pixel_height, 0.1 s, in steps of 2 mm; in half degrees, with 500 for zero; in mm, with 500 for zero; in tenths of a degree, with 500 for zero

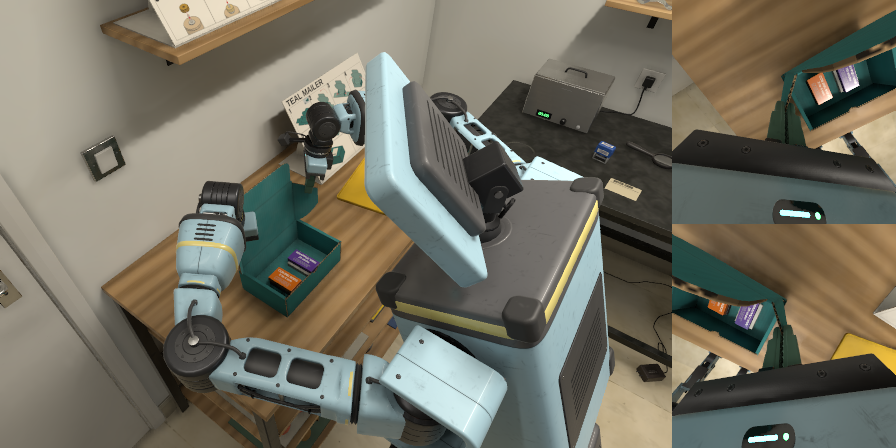R -68 801 919, -20 98 -2, -11 0 99, 2. L -226 801 693, -5 98 21, 98 0 22, 2. Base. Camera 1802, 1 72 70, 100 -1 0

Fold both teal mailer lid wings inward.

R306188501500519500498 L238248501500481500499 B500500500
